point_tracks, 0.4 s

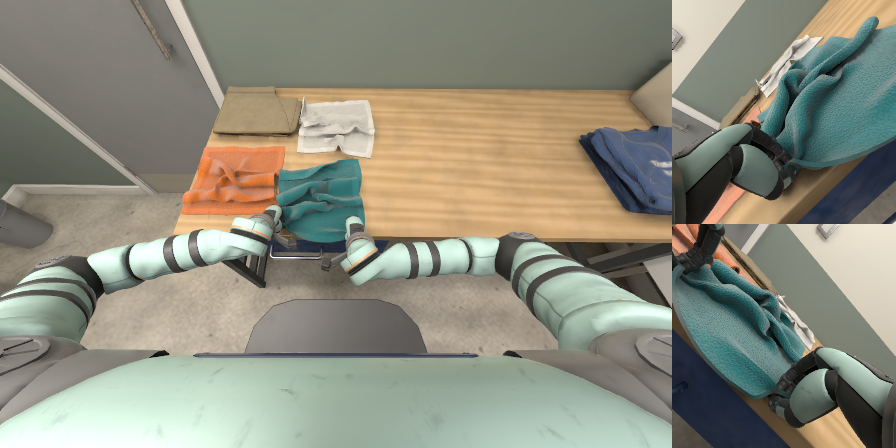R 42 25 634, 0 23 97, 0 -97 23, 4, tips 13 31 102, 16 46 101, 4 49 101. L -158 5 640, 0 38 92, 0 92 -38, 1, tips 15 -37 100, 17 -51 104, 3 -51 103. Base. Head 0 57. Camera 1383, 0 -46 -89
0: (353.3, 221.7, 0.517)
1: (349.9, 235.9, 0.631)
2: (349.8, 227.7, 0.637)
3: (0.013, 0.031, 0.102)
4: (0.016, 0.046, 0.101)
5: (0.004, 0.049, 0.101)
10: (268.3, 205.4, 0.529)
11: (279.3, 228.1, 0.636)
12: (280.0, 221.2, 0.644)
13: (0.015, -0.037, 0.100)
14: (0.017, -0.051, 0.104)
15: (0.003, -0.051, 0.103)
base: (0.000, 0.000, 0.000)
head: (0.000, 1.000)

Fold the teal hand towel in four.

0: (353.6, 221.3, 0.517)
1: (350.2, 234.9, 0.632)
2: (350.1, 228.0, 0.636)
3: (0.016, 0.054, 0.091)
4: (0.017, 0.036, 0.098)
5: (0.004, 0.044, 0.101)
10: (268.3, 206.8, 0.529)
11: (279.3, 229.1, 0.636)
12: (280.0, 222.6, 0.643)
13: (0.014, -0.036, 0.101)
14: (0.017, -0.044, 0.102)
15: (0.003, -0.050, 0.103)
head: (-0.002, 0.999)
